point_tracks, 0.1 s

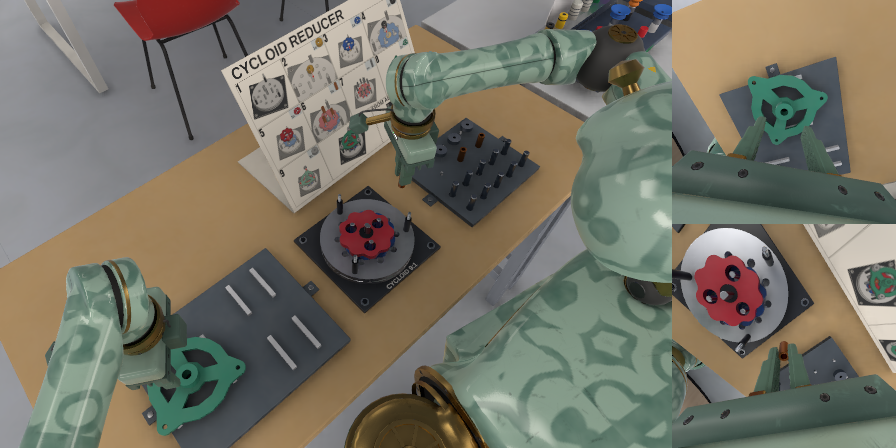R 123 -91 832, 2 55 84, -28 -80 53, 13. L -233 192 644, 1 55 83, -20 -82 54, 50. Base. Camera 754, -2 -56 -83
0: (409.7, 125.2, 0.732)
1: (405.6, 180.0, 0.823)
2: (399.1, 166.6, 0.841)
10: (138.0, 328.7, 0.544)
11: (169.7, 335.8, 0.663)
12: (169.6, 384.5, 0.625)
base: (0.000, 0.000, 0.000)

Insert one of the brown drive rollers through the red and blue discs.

0: (386.9, 137.2, 0.710)
1: (384.5, 191.1, 0.803)
2: (379.2, 179.2, 0.818)
10: (137.8, 328.9, 0.544)
11: (169.6, 335.9, 0.663)
12: (169.5, 384.6, 0.625)
